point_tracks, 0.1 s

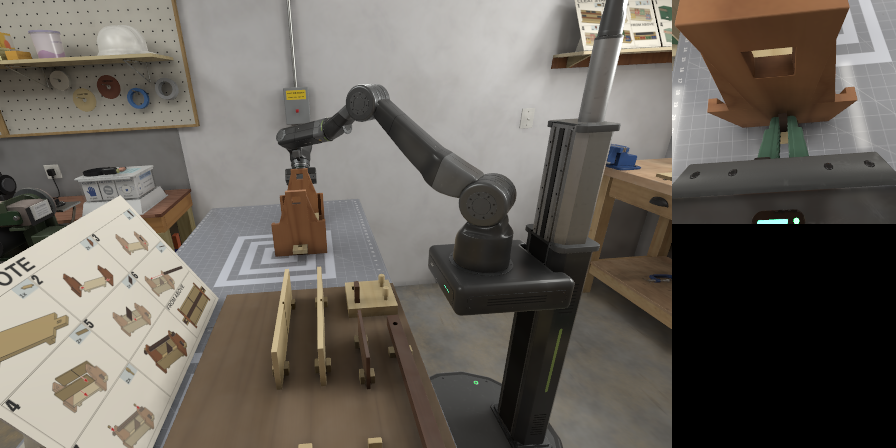R -120 -82 1232, 7 95 -29, -100 6 -4, 9. Base. Camera 453, -5 -92 -38
0: (299.9, 169.5, 1.267)
1: (305.3, 199.8, 1.233)
2: (297.3, 200.3, 1.232)
base: (0.000, 0.000, 0.000)

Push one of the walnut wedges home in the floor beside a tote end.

0: (300.0, 170.9, 1.268)
1: (304.3, 201.3, 1.234)
2: (298.7, 201.7, 1.233)
